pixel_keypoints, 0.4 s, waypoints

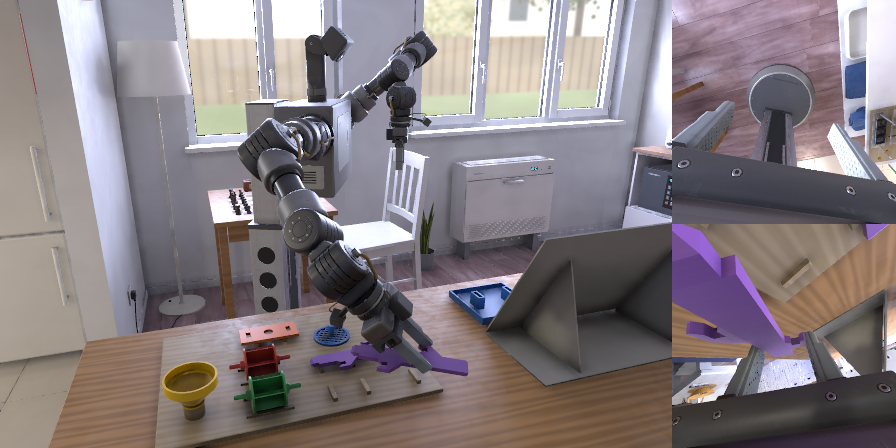R 147 216 813, 70 69 20, 20 -46 87, 48. L 211 -202 1598, 2 95 30, -18 30 -94, 110. Base. Camera 1384, -2 -95 -30

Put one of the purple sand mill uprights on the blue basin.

R538472434588565442590538430 L563353500561413500564402500 B500500500
